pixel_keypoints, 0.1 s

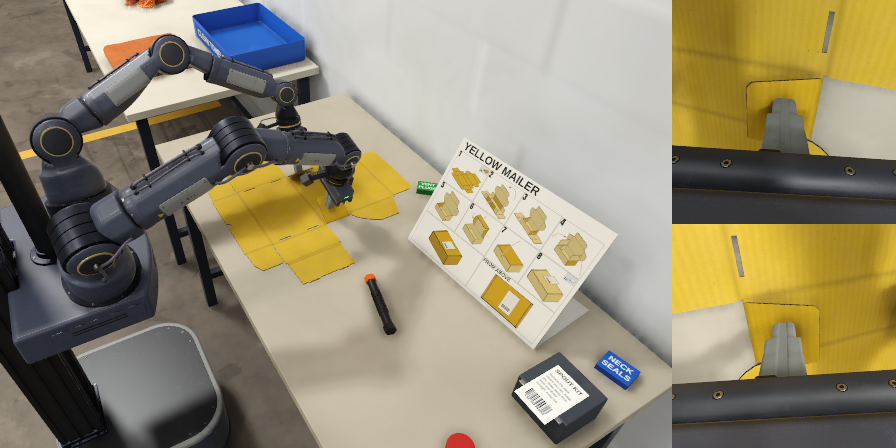R -16 -55 1448, -15 53 84, -47 -78 41, 0. L -113 -168 1574, 15 88 44, -47 -33 82, 0. Base. Camera 972, 0 -74 -67

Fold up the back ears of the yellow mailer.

R505423469502474465498466467 L448334497452390504455394505
